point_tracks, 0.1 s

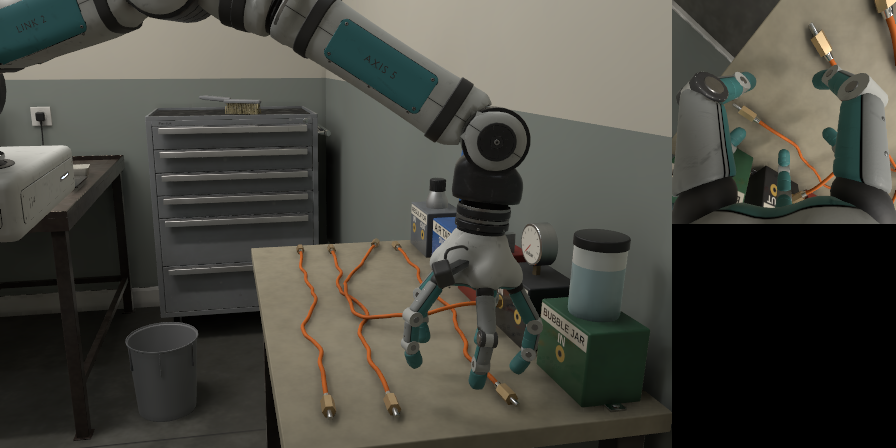R 151 151 734, -9 97 22, -5 -23 97, 109, tips 0 -62 147, 60 -20 147, 37 51 147, -37 51 147, -59 -19 147. Base. Camera 384, 0 -97 -26
0: (476.2, 253.2, 0.708)
1: (477.2, 375.5, 0.672)
2: (449.6, 329.0, 0.797)
3: (0.000, -0.062, 0.147)
4: (0.060, -0.020, 0.147)
5: (0.037, 0.051, 0.147)
6: (-0.037, 0.051, 0.147)
7: (-0.059, -0.019, 0.147)
base: (0.000, 0.000, 0.000)

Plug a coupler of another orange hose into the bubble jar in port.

0: (478.5, 246.4, 0.706)
1: (481.1, 365.4, 0.678)
2: (453.3, 325.9, 0.787)
3: (0.000, -0.056, 0.147)
4: (0.050, -0.016, 0.147)
5: (0.031, 0.042, 0.147)
6: (-0.030, 0.042, 0.147)
7: (-0.048, -0.015, 0.147)
